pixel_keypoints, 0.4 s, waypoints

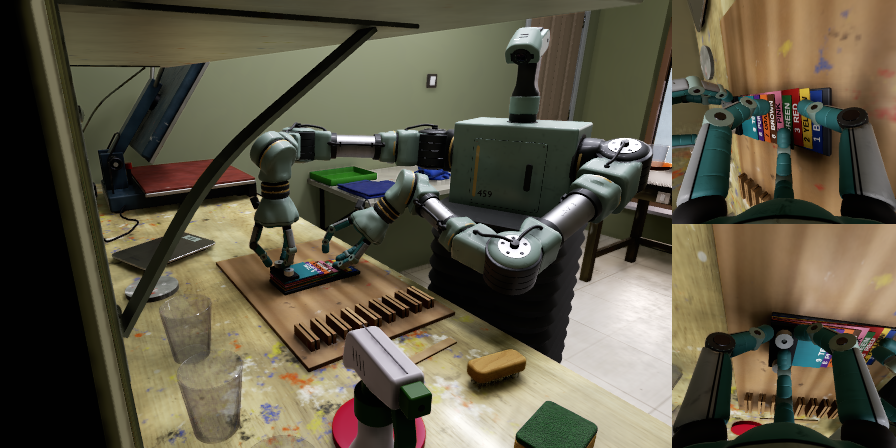R -127 81 952, 0 95 32, 98 -6 16, 28, tips 0 -22 146, 19 11 147, -19 11 146. L -2 78 1014, -71 66 25, 47 18 87, 37, tips 0 26 146, 23 -13 146, -23 -13 146. Base. Camera 445, -1 -95 -32

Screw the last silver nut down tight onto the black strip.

R440477500438561478447546522t500499500i500500500m500500500 L534504502505555508491551496t500510503i500500500m487503502 B500500500
